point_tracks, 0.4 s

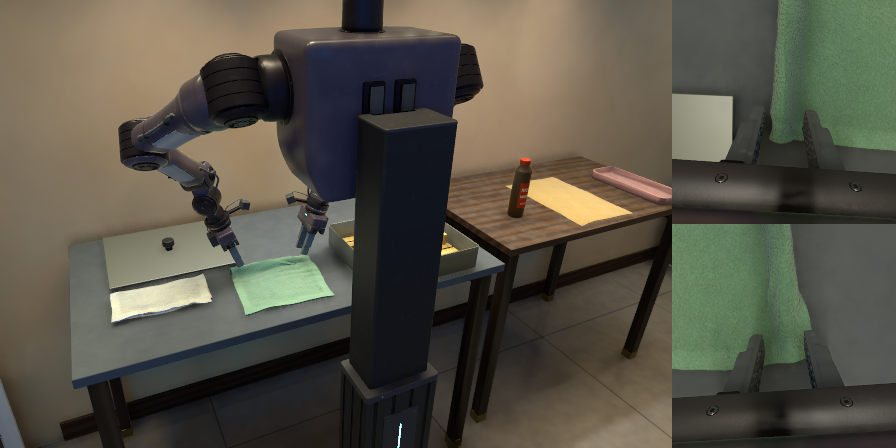R -102 71 1546, -33 89 30, -39 -42 82, 35. L -284 101 1477, 29 79 54, 39 42 -82, 34. Base. Camera 1630, 2 -89 -45
0: (313.8, 210.6, 1.510)
1: (304.3, 250.6, 1.523)
2: (298.2, 242.3, 1.568)
10: (219.7, 225.2, 1.412)
11: (239.2, 262.3, 1.455)
12: (234.7, 253.4, 1.499)
base: (0.000, 0.000, 0.000)

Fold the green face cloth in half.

0: (327.8, 202.6, 1.443)
1: (319.3, 246.5, 1.447)
2: (309.5, 234.2, 1.512)
10: (213.6, 219.9, 1.330)
11: (235.6, 261.6, 1.363)
12: (228.9, 248.0, 1.428)
